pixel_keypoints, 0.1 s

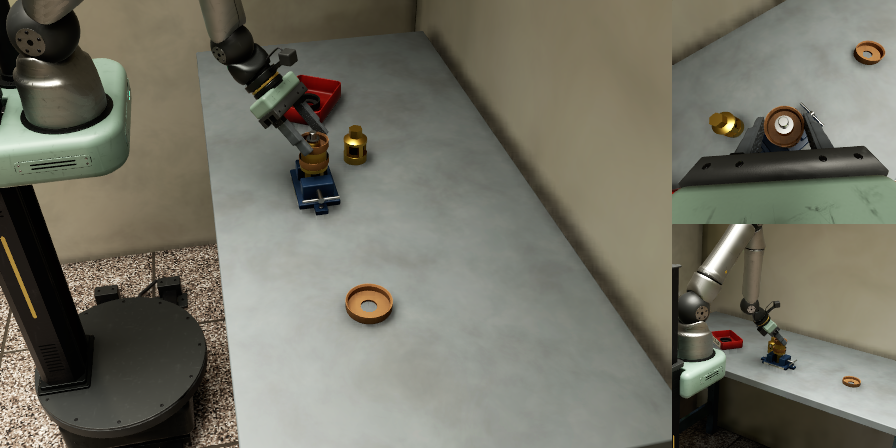R -43 -157 1303, 64 73 24, -42 59 -69, 55. Camera 833, 0 -77 -64

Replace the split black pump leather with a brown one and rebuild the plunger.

R434298500486355503465391496
